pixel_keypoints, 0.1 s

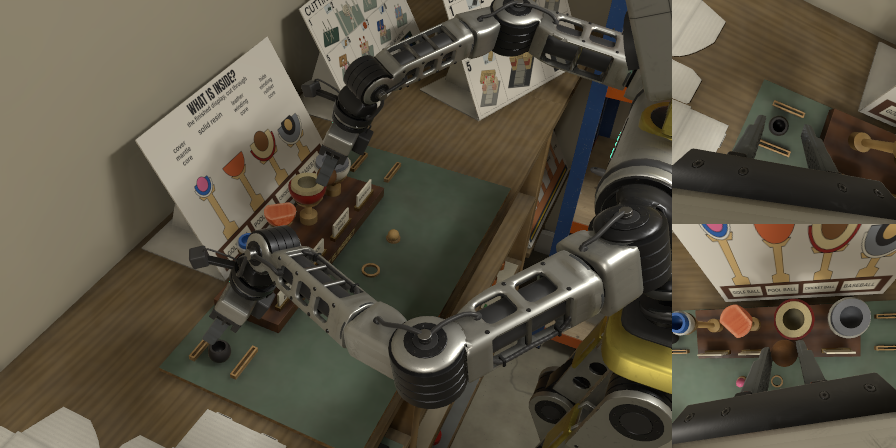R -16 -93 1362, -32 65 69, 29 -62 73, 34. L -183 154 1202, -46 57 68, 30 -62 73, 50. Base. Camera 992, 0 -76 -65

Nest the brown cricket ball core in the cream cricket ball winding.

R496338518470423519479399515 L414605511392637510375685511 B500500500
